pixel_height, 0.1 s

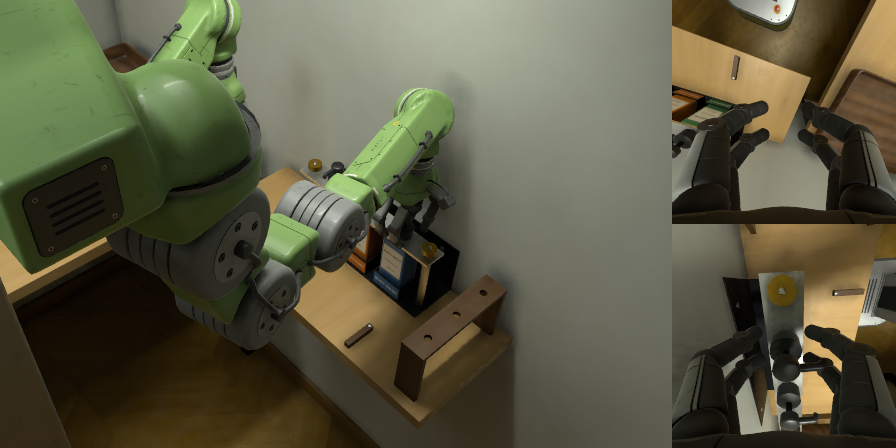R 169 930 927, 0 100 0, -75 0 -66, 46, tips 18 -31 147, 18 31 146, -18 31 147, -18 -31 147. L -171 861 1074, 0 100 0, -88 0 48, 36, tips 19 26 146, 18 -25 147, -18 -25 147, -18 25 146. Base. Camera 1089, 3 71 71, 100 -5 0

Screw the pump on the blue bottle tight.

R404227159500500500497t500503500i500498500m500497500r500503500 L221139228500500500501t500501500i500499501m500500500r500500501 B500500500
